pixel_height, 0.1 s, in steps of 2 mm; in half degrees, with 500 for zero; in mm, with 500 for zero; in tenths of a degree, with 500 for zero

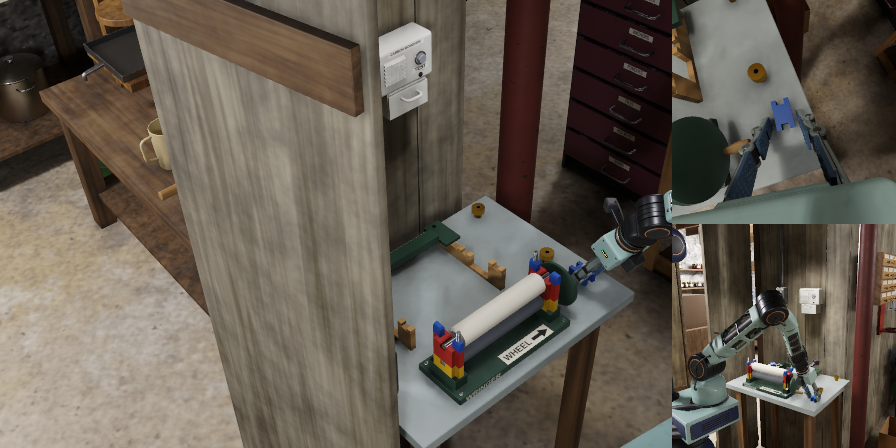R 437 1322 1317, -25 88 40, 86 0 51, 44. Base. Camera 2114, -5 65 75, 100 8 0

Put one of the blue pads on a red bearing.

R588271396500500500500 B500500500
